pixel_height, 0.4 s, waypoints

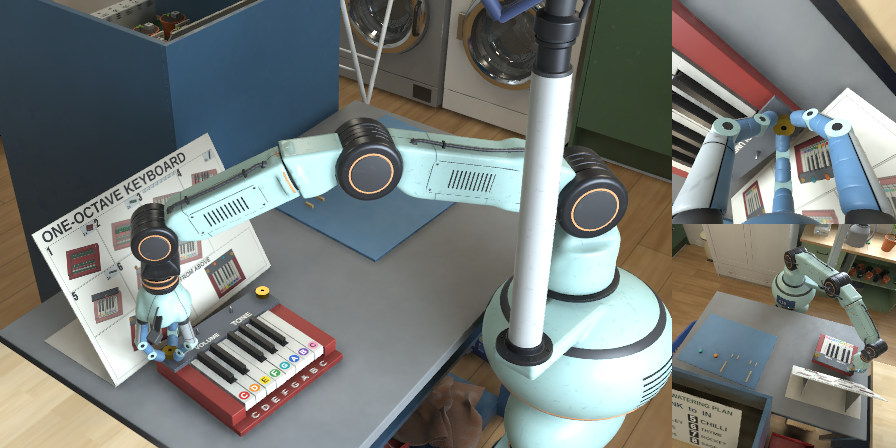R -274 1074 1110, 0 100 1, -87 -1 49, 18, tips 0 -17 146, 15 8 146, -16 8 147. Base. Camera 1140, 1 59 81, 100 -1 0

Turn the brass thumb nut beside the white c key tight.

R168349065499610501485t500516492i477491486m523487486 B500500500
